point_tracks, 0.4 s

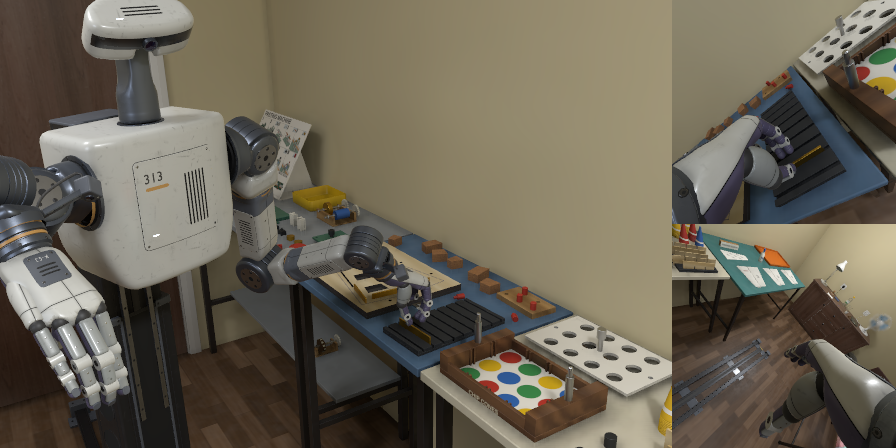R -271 157 731, 5 94 34, 76 18 -62, 96, tips 15 -12 123, 21 106 124, 4 106 125, -13 107 122, -28 104 102. L 172 204 1470, 10 92 37, -85 27 -45, 13, tips 15 -33 125, 24 -61 125, 6 -61 125, -10 -40 66, -21 -39 60. Base. Camera 751, -5 -94 -34
0: (65.1, 266.3, 0.690)
1: (58.3, 351.6, 0.767)
2: (115.3, 385.5, 0.695)
3: (0.015, -0.012, 0.123)
4: (0.021, 0.106, 0.124)
5: (0.004, 0.106, 0.125)
6: (-0.013, 0.107, 0.122)
7: (-0.028, 0.104, 0.102)
10: (410.4, 266.9, 1.426)
11: (407.6, 318.9, 1.463)
12: (419.6, 313.8, 1.478)
13: (0.015, -0.033, 0.125)
14: (0.024, -0.061, 0.125)
15: (0.006, -0.061, 0.125)
16: (-0.010, -0.040, 0.066)
17: (-0.021, -0.039, 0.060)
base: (0.000, 0.000, 0.000)

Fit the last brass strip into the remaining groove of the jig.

0: (65.0, 266.4, 0.690)
1: (58.2, 351.7, 0.767)
2: (115.2, 385.7, 0.695)
10: (410.2, 273.4, 1.433)
11: (407.3, 325.2, 1.469)
12: (419.2, 320.1, 1.484)
14: (0.023, -0.061, 0.126)
15: (0.006, -0.062, 0.125)
17: (-0.021, -0.039, 0.059)
